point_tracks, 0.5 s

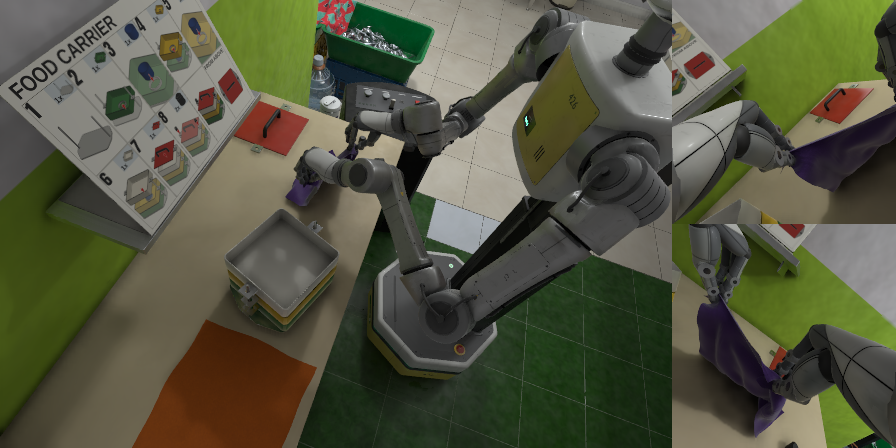R 48 -232 1153, -44 42 79, -86 -46 -24, 0, tips 16 38 134, 26 53 135, 6 52 135, -11 51 132. L -71 -128 1043, -38 32 87, 69 72 3, 0, tips 17 -42 136, 25 -55 136, 6 -51 135, -11 -51 131. Base. Camera 1817, 14 -54 -83
0: (372.5, 118.3, 1.058)
1: (354.1, 145.7, 1.155)
2: (348.4, 142.3, 1.151)
3: (0.016, 0.038, 0.134)
4: (0.026, 0.053, 0.135)
5: (0.006, 0.052, 0.135)
6: (-0.011, 0.051, 0.132)
10: (324.5, 153.4, 0.939)
11: (311.0, 177.5, 1.044)
12: (305.8, 172.0, 1.043)
13: (0.017, -0.042, 0.136)
14: (0.025, -0.055, 0.136)
15: (0.006, -0.051, 0.135)
16: (-0.011, -0.051, 0.131)
base: (0.000, 0.000, 0.000)

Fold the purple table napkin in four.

0: (380.5, 139.2, 1.082)
1: (364.5, 165.4, 1.181)
2: (358.7, 162.4, 1.177)
3: (0.018, 0.057, 0.128)
4: (0.022, 0.042, 0.131)
5: (0.006, 0.046, 0.132)
10: (334.9, 177.0, 0.961)
11: (322.9, 200.4, 1.065)
12: (317.6, 195.2, 1.066)
13: (0.019, -0.065, 0.127)
14: (0.023, -0.042, 0.130)
15: (0.006, -0.046, 0.132)
